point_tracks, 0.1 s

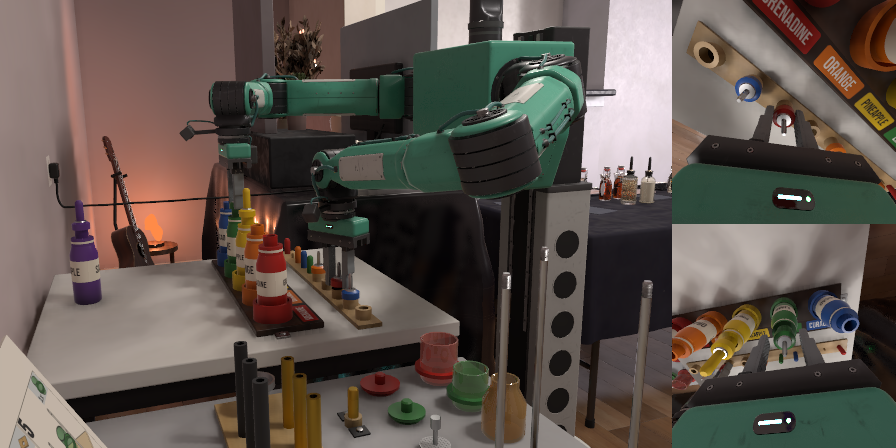R -207 -47 1256, 1 98 20, -34 -18 92, 44. L 6 105 1130, 2 98 20, -76 -12 64, 30. Base. Camera 368, -1 -98 -20
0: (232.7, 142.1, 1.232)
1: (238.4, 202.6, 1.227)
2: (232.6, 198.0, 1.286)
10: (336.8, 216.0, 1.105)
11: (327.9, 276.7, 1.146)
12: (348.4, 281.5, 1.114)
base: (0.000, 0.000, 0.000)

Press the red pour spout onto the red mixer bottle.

0: (236.8, 124.7, 1.227)
1: (242.6, 185.4, 1.221)
2: (236.6, 181.6, 1.280)
10: (332.3, 198.4, 1.093)
11: (329.6, 261.8, 1.123)
12: (337.7, 263.5, 1.110)
